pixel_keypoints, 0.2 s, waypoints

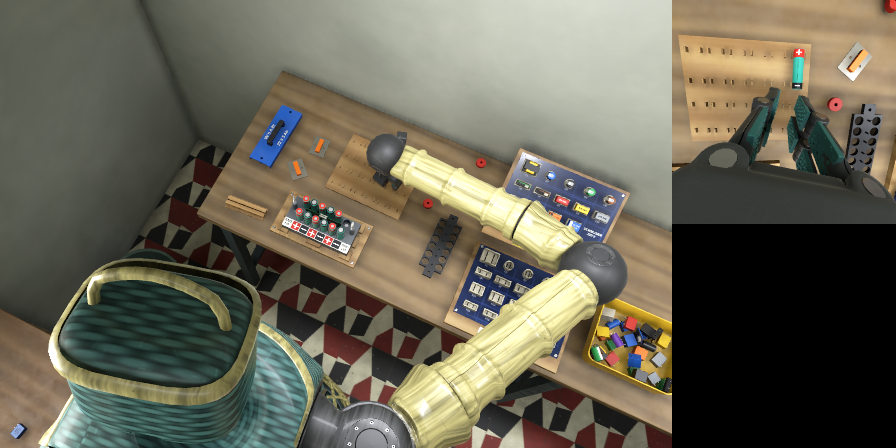R 149 -120 1517, 17 14 97, 76 61 -22, 22. Base. Camera 2269, 1 -35 -94

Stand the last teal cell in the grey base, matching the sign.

R556418506555418505569431506 B500500500
